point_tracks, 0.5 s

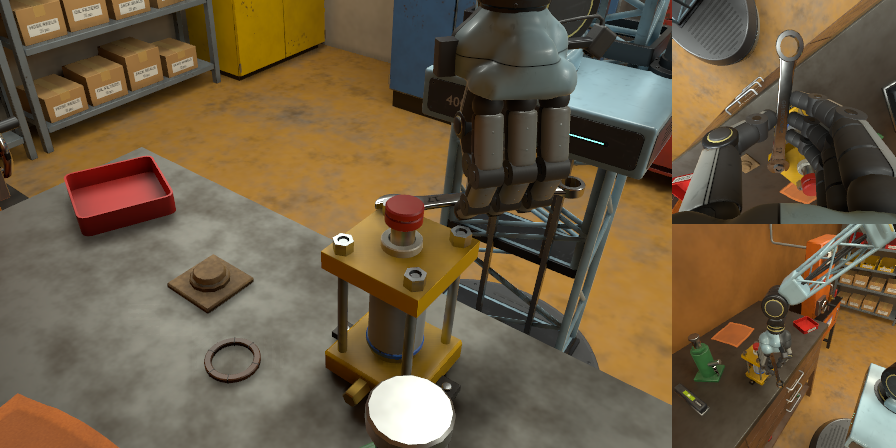R 152 -35 609, 2 85 53, 21 51 -83, 11, tips 0 -21 176, 30 15 178, 0 14 178, -30 13 178. Base. Camera 1398, 0 -81 -58
0: (503.9, 68.2, 0.546)
1: (482.6, 180.6, 0.622)
2: (495.9, 195.4, 0.596)
3: (0.000, -0.021, 0.176)
4: (0.030, 0.015, 0.178)
5: (0.000, 0.014, 0.178)
6: (-0.030, 0.013, 0.178)
base: (0.000, 0.000, 0.000)

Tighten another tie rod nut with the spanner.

0: (508.6, 72.9, 0.535)
1: (489.0, 189.9, 0.606)
2: (495.7, 199.8, 0.588)
3: (0.000, 0.004, 0.165)
4: (0.030, 0.003, 0.173)
5: (0.000, -0.002, 0.171)
6: (-0.030, 0.002, 0.173)
